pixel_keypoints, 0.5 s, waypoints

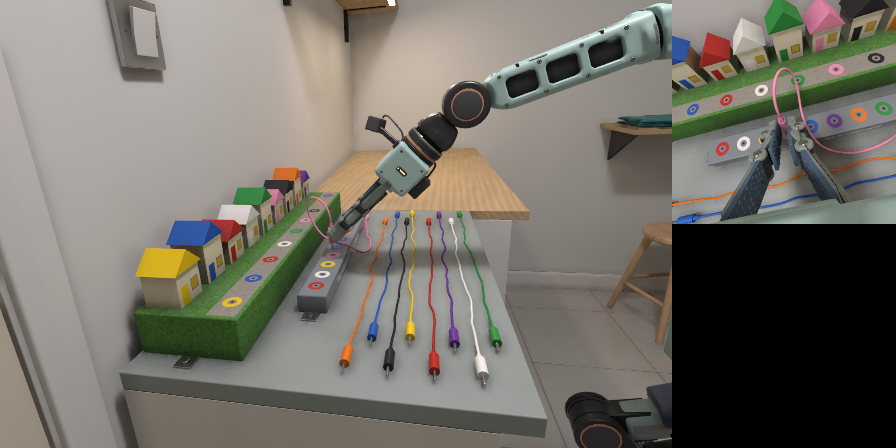R 8 7 691, -66 66 37, 21 -31 93, 10. Base. Camera 303, -5 -95 -31

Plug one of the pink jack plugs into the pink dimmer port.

R552446506504520513505513499 B500500500
